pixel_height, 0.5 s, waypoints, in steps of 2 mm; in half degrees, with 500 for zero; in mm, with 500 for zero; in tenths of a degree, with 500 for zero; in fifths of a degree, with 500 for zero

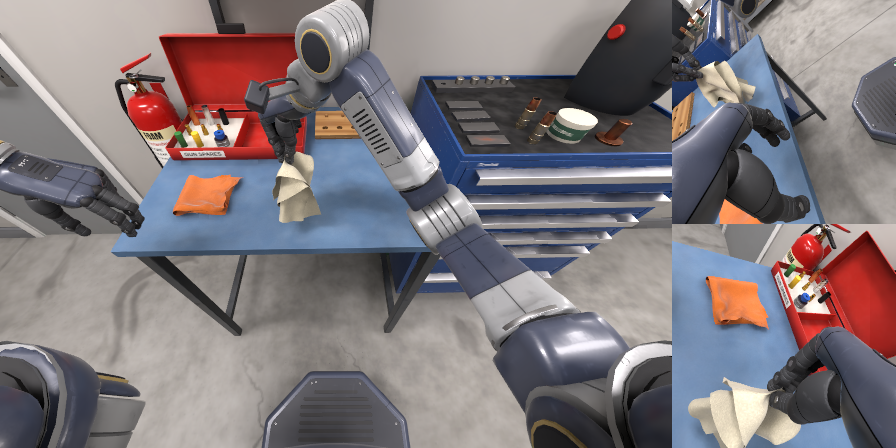R -101 305 410, -1 100 0, -76 0 65, 0, tips 14 37 125, 23 47 125, 5 48 124, -10 43 56, -22 42 51. L -390 339 254, 0 100 0, -100 0 -8, 65, tips 15 -7 124, 24 -86 125, 7 -87 125, -10 -41 66, -21 -39 59. Base. Head 0 52. Camera 1340, 0 79 61, 100 0 0

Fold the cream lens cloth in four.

R271160517500536500500t504533485i495486494m500489493r500500500l501499501 L106228500500500500499t500499501i500500500m500501501r500500500l500500500
